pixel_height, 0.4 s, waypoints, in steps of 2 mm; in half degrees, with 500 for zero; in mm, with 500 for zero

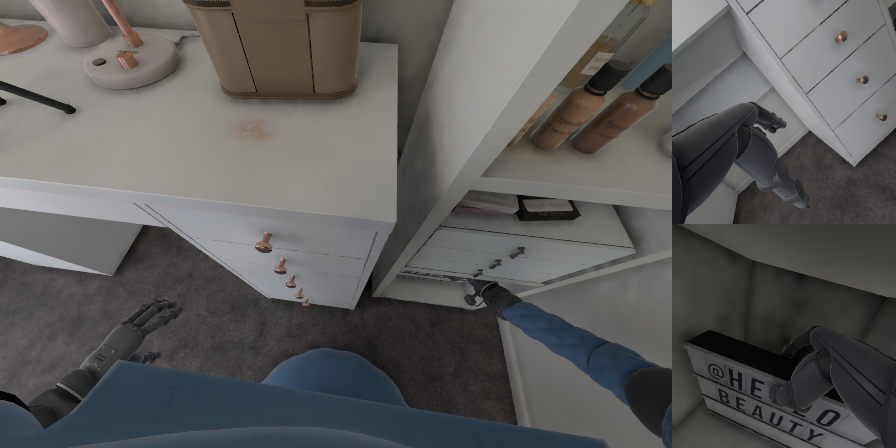R 372 758 249, -39 87 30, 13 -27 95, 40, tips 18 22 123, 26 79 125, 6 78 124, -15 79 121. L -416 609 32, 13 92 36, -31 38 -87, 96, tips 17 13 122, 29 -102 125, 6 -107 125, -18 -107 121. Camera 992, 0 88 47, 100 0 0

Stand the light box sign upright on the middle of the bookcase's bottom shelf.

R442263114500500500485t505537486i501479496m500487496r496498500 L164331192t500500501i500497499
